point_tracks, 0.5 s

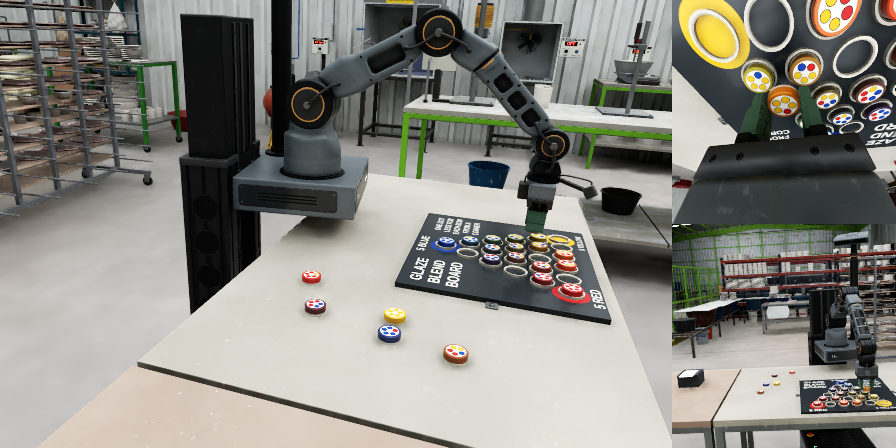R 459 -2 1192, -4 93 35, -33 32 -89, 36. Base. Camera 464, 4 -94 -35
0: (543.3, 171.9, 1.149)
1: (533.4, 218.4, 1.217)
2: (533.7, 226.1, 1.167)
base: (0.000, 0.000, 0.000)

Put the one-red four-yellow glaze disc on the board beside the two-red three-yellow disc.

0: (574.0, 180.4, 1.134)
1: (562.6, 227.7, 1.197)
2: (564.2, 234.6, 1.156)
